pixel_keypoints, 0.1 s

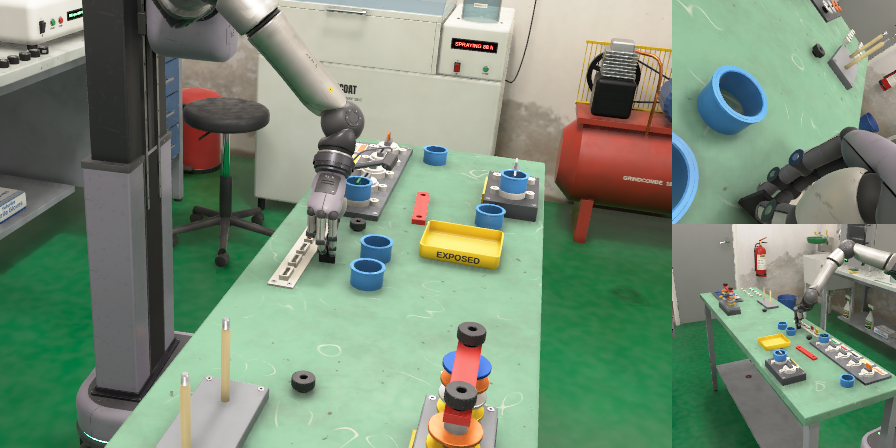R -12 36 1283, -7 91 40, -24 38 -90, 0, tips 13 34 104, 20 45 106, 6 46 105, -8 34 53. Base. Camera 576, 6 -91 -40

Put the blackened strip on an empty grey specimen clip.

R497405494494509494491517494t502515494i498492496m499493496r500500498
